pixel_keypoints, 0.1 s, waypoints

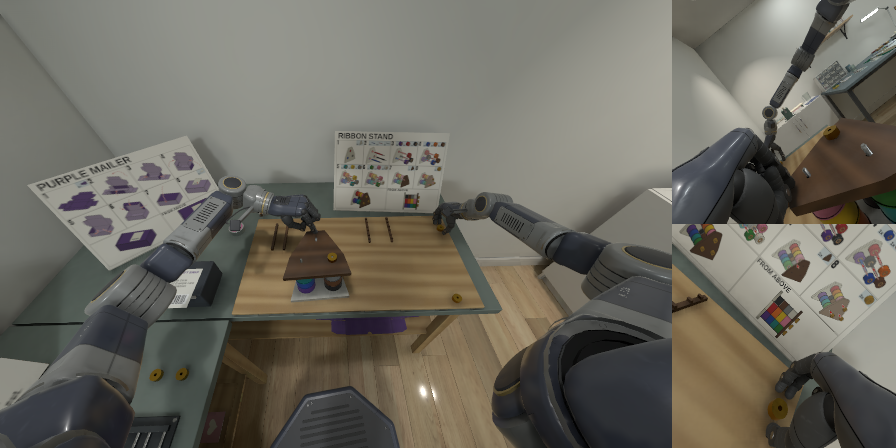R 388 9 827, 0 68 74, -15 -73 67, 36, tips 15 21 124, 24 72 126, 6 72 126, -10 41 66, -22 39 59. L -62 17 637, 57 61 55, -81 33 48, 0, tips 21 -44 80, 18 -47 124, 6 -44 75, -10 -40 66, -23 -38 59. Base. Camera 641, 0 -68 -73

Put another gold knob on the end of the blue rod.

R616466500606509505601496496t500505500i499494500m500494500r500500500l500500499 L448466500t500500500i500499501m500500500r500500500l500500500 B500500500
